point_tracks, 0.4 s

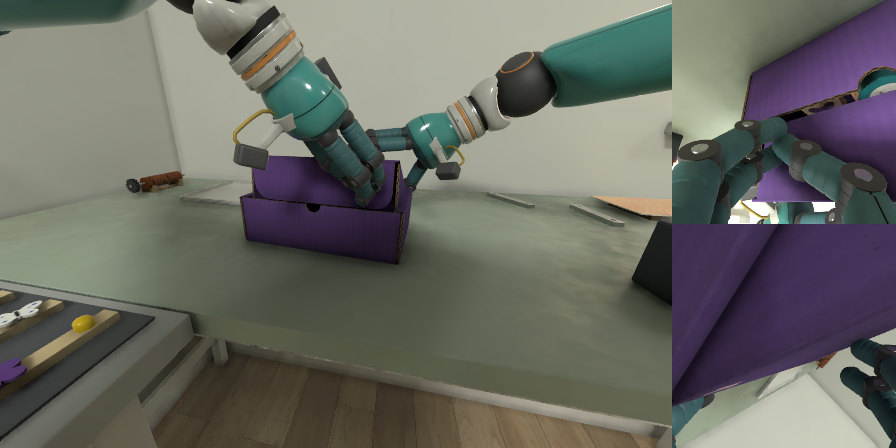R 54 -75 432, -77 42 47, -63 -43 -65, 87, tips 0 -51 146, 12 56 146, -12 50 147. L 31 -44 309, 54 60 59, -54 -29 79, 0, tips 0 1 143, 12 -6 146, -12 -6 148. Base. Head 17 21. Camera 964, 0 -94 -35
0: (434.9, 137.7, 0.376)
1: (382.8, 194.6, 0.467)
2: (347.9, 160.2, 0.398)
3: (0.000, -0.051, 0.146)
4: (0.012, 0.056, 0.146)
5: (-0.012, 0.050, 0.147)
10: (298.3, 98.7, 0.238)
11: (355.9, 185.2, 0.317)
12: (366.2, 188.1, 0.301)
13: (0.000, 0.001, 0.143)
14: (0.012, -0.006, 0.146)
15: (-0.012, -0.006, 0.148)
base: (0.000, 0.000, 0.000)
head: (0.298, 0.358)

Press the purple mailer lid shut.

0: (433.9, 144.9, 0.377)
1: (380.6, 198.7, 0.463)
2: (350.5, 171.4, 0.403)
4: (0.012, 0.043, 0.147)
10: (298.4, 80.8, 0.231)
11: (353.6, 177.7, 0.309)
12: (365.0, 179.5, 0.293)
13: (0.000, 0.000, 0.144)
14: (0.012, -0.003, 0.145)
15: (-0.012, 0.001, 0.145)
